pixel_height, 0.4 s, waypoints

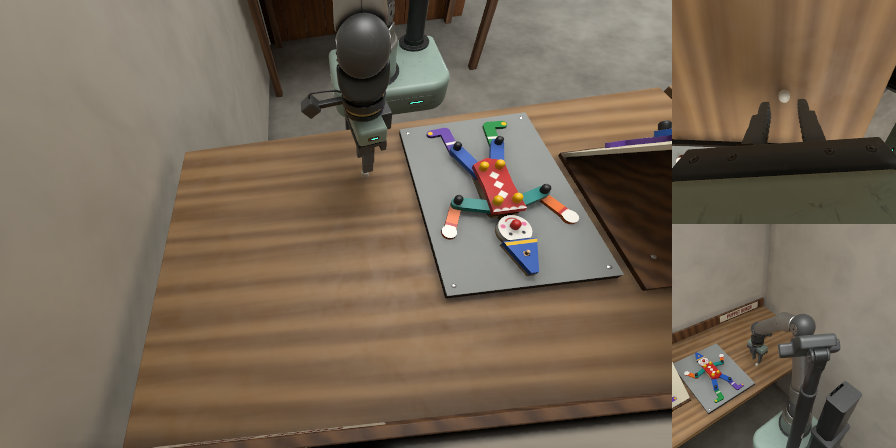R 15 466 421, 0 100 0, -23 0 97, 32. Camera 517, -8 86 51, 100 9 0

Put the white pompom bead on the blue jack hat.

R364170015
